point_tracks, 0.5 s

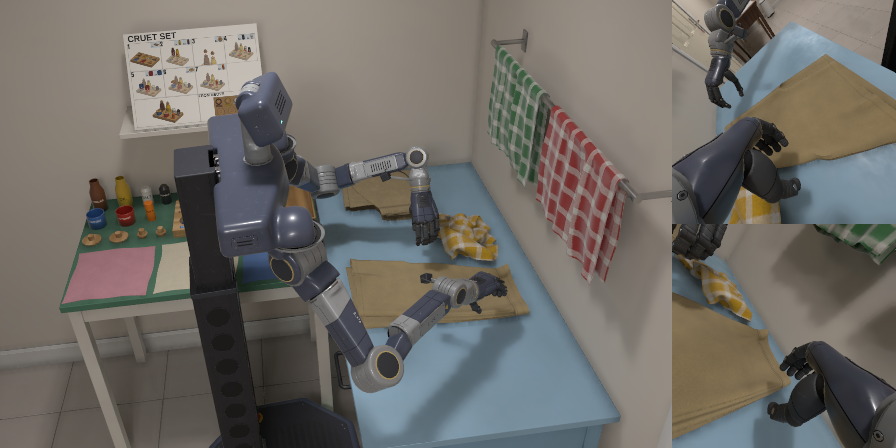R 405 207 1879, 35 62 70, 59 -73 35, 50, tips 15 14 125, 21 80 125, 4 79 126, -12 80 122, -28 81 109. L 247 31 2094, 2 74 67, -15 -66 73, 50, tips 15 -14 124, 21 -80 125, 4 -79 125, -12 -80 121, -28 -82 109. Base. Camera 2117, -4 -82 -57
0: (474.5, 274.1, 1.794)
1: (477.0, 309.0, 1.867)
2: (490.2, 289.2, 1.891)
3: (0.015, 0.014, 0.125)
4: (0.021, 0.080, 0.125)
5: (0.004, 0.079, 0.126)
6: (-0.012, 0.080, 0.122)
7: (-0.028, 0.081, 0.109)
10: (418.8, 203.4, 2.013)
11: (413.8, 225.7, 2.120)
12: (419.3, 241.3, 2.068)
13: (0.015, -0.014, 0.124)
14: (0.021, -0.080, 0.125)
15: (0.004, -0.079, 0.125)
16: (-0.012, -0.080, 0.121)
17: (-0.028, -0.082, 0.109)
base: (0.000, 0.000, 0.000)

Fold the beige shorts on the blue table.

0: (479.8, 271.0, 1.798)
1: (478.8, 307.2, 1.869)
2: (494.2, 287.8, 1.895)
3: (0.015, 0.012, 0.125)
4: (0.021, 0.082, 0.125)
5: (0.004, 0.081, 0.126)
6: (-0.012, 0.082, 0.122)
7: (-0.028, 0.083, 0.109)
10: (430.4, 205.1, 2.010)
11: (421.9, 228.9, 2.113)
12: (432.6, 243.9, 2.059)
13: (0.015, -0.012, 0.124)
14: (0.021, -0.082, 0.125)
15: (0.004, -0.081, 0.125)
16: (-0.012, -0.082, 0.121)
17: (-0.028, -0.084, 0.109)
